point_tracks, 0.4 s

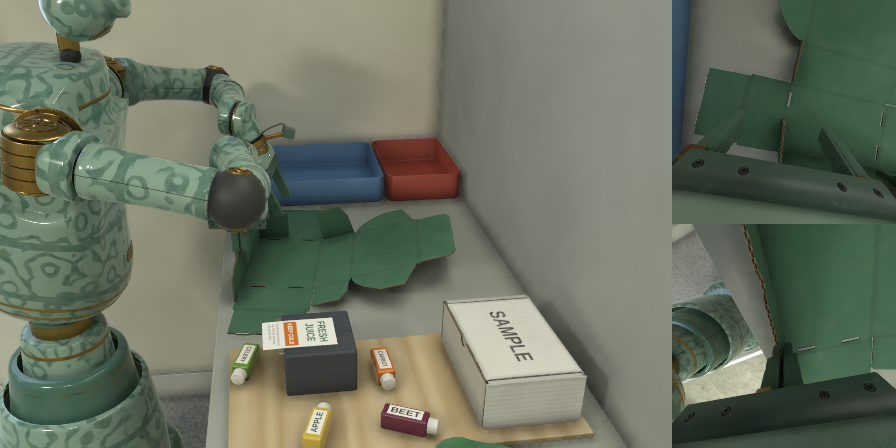R -188 67 1436, 2 90 43, 100 1 -7, 2. L -121 -50 1594, 43 83 35, -8 42 -91, 100. Base. Camera 714, -1 -91 -42
0: (236.4, 201.4, 1.385)
1: (235.6, 256.2, 1.437)
2: (246.7, 256.3, 1.436)
10: (255.5, 153.6, 1.552)
11: (276.5, 211.4, 1.539)
12: (284.4, 190.3, 1.648)
base: (0.000, 0.000, 0.000)

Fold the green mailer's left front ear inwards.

0: (237.1, 201.7, 1.386)
1: (236.4, 256.7, 1.437)
2: (246.3, 256.9, 1.436)
10: (268.5, 181.7, 1.571)
11: (289.3, 239.0, 1.559)
12: (296.4, 216.3, 1.668)
